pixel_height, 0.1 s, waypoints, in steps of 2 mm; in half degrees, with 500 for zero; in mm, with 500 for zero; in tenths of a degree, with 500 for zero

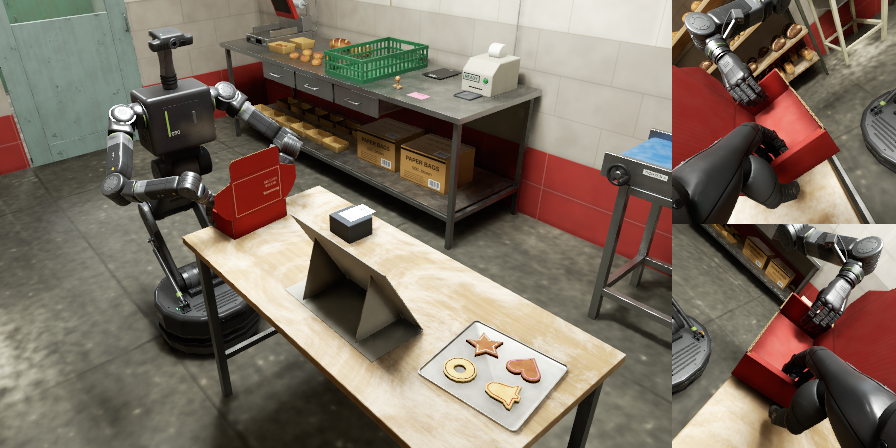R -464 1011 1785, 0 100 0, 72 0 69, 40, tips 15 19 124, 21 74 126, 4 74 125, -13 75 122, -28 77 109. L -288 1011 1950, 0 100 0, 72 0 69, 40, tips 15 -20 125, 21 -74 126, 4 -74 126, -13 -75 121, -28 -77 110. Base. Camera 1879, -2 50 86, 100 4 0

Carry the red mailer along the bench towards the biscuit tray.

R220220434500501499501t500500500i500500500m500501500r500500500l500500500 L271198434501499499501t500500500i500500500m499500501r500499500l500500500 B500500500
